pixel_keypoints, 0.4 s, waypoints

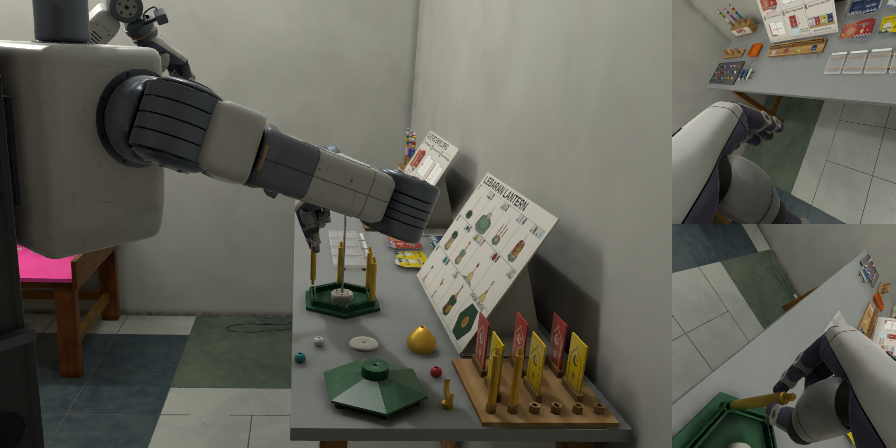R -48 45 1384, 16 93 34, -36 -26 90, 1, tips 15 35 124, 16 57 125, 7 45 63, -10 42 56, -22 42 51. L -377 -296 1472, -4 96 27, -63 18 -75, 96, tips 15 12 123, 21 -106 124, 4 -106 125, -13 -107 122, -28 -104 102. Base. Camera 528, 4 -96 -27

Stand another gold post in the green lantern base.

R468459501478538504476535500t501512496i502489497m500500500r500500500l500500500 L335226500 B500500500
